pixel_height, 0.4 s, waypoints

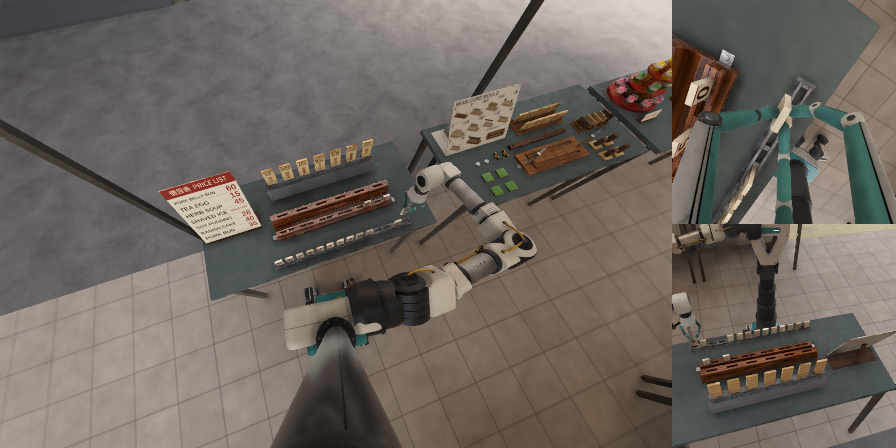R 353 1036 478, -1 100 0, 33 0 -94, 14, tips 0 -14 200, 12 6 200, -11 6 200. Base. Camera 1158, -1 93 36, 100 1 0

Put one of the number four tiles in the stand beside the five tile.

R372206153500500500486t500503499i498498499m501498499 B500500500
